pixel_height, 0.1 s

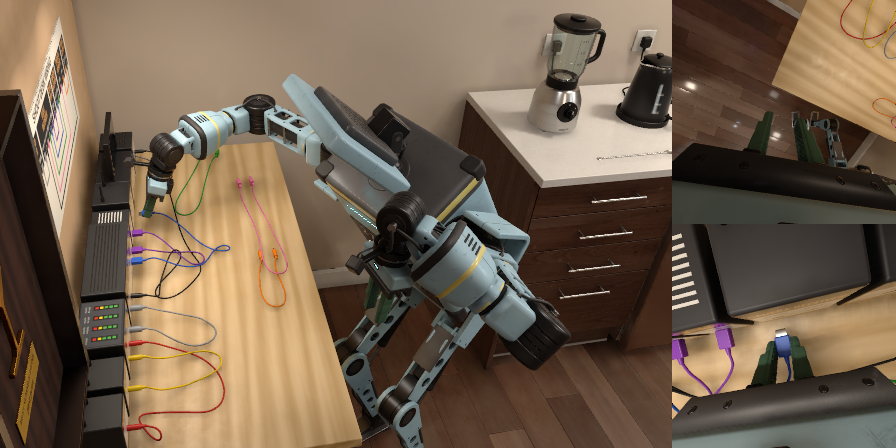R -487 1128 1560, -34 94 -8, -22 0 97, 19. L 114 863 907, -13 99 -6, -42 0 91, 31. Base. Camera 1184, 3 59 80, 100 -5 0

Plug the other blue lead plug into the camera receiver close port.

R145210053500501501490 L375308320 B500500500
